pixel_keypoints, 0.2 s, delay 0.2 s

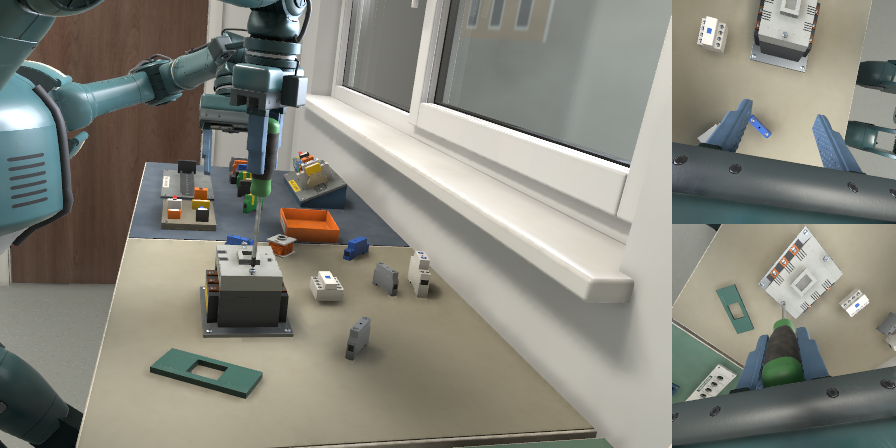R -95 -80 767, -12 95 30, 33 -25 91, 29. L -176 -93 1000, 0 99 -17, -96 -5 -26, 68. Base. Camera 402, 12 -95 -29

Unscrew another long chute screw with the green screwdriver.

R433263498419405520432405478 L398316500
